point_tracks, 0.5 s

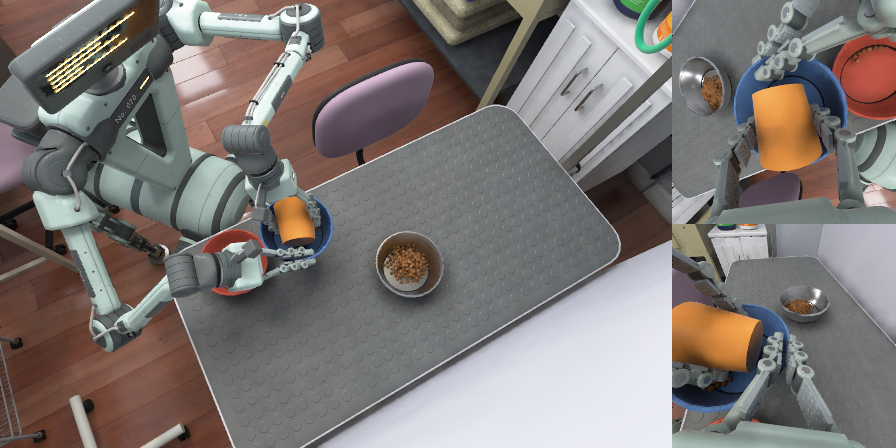R -64 69 855, 81 -7 58, 22 96 -19, 5. L -84 -3 877, 25 55 79, -96 22 15, 72. Camera 1779, 1 -38 -93
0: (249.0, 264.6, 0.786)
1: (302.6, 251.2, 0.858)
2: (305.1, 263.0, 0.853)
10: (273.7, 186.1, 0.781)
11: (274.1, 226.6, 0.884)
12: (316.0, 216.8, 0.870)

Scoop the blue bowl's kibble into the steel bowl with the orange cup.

0: (251.4, 274.4, 0.799)
1: (303.4, 255.8, 0.868)
2: (305.4, 265.5, 0.869)
10: (276.3, 208.4, 0.758)
11: (276.2, 225.8, 0.879)
12: (314.5, 220.6, 0.865)
